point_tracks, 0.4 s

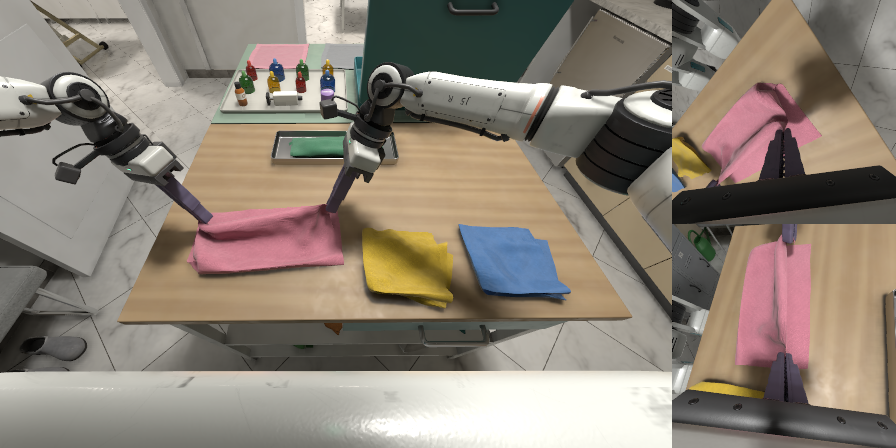R -8 -42 559, -37 68 64, -1 -69 72, 2. L -288 -18 541, 33 61 72, -84 -17 52, 3. Base. Head 0 55. Camera 1310, 0 -57 -82
0: (353.9, 159.2, 0.482)
1: (331.5, 207.3, 0.551)
2: (331.5, 201.1, 0.567)
10: (155.5, 172.9, 0.455)
11: (199.3, 214.1, 0.547)
12: (205.2, 215.7, 0.535)
base: (0.000, 0.000, 0.000)
head: (-0.001, 0.962)

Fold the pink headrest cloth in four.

0: (352.1, 159.3, 0.522)
1: (331.2, 206.1, 0.584)
2: (331.2, 200.0, 0.603)
10: (168.6, 171.5, 0.488)
11: (203.5, 212.5, 0.579)
12: (211.1, 213.5, 0.568)
